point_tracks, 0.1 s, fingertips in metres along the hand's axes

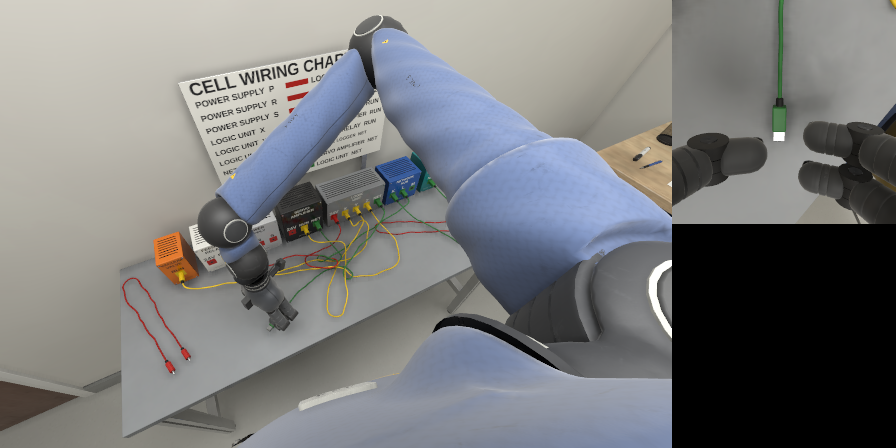R -172 235 758, 0 63 78, 82 44 -36, 22, tips 0 -23 159, 15 22 160, -15 21 160. Base. Head -26 52. Camera 826, 0 -62 -79
0: (261.2, 291.2, 0.665)
1: (264.6, 306.9, 0.766)
2: (276.2, 315.6, 0.751)
3 thumb: (0.000, -0.023, 0.159)
4 index: (0.015, 0.022, 0.160)
5 middle: (-0.015, 0.021, 0.160)
base: (0.000, 0.000, 0.000)
head: (-0.451, 0.899)

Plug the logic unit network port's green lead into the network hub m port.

0: (258.6, 294.2, 0.663)
1: (262.3, 309.5, 0.764)
2: (274.0, 318.1, 0.749)
head: (-0.452, 0.899)
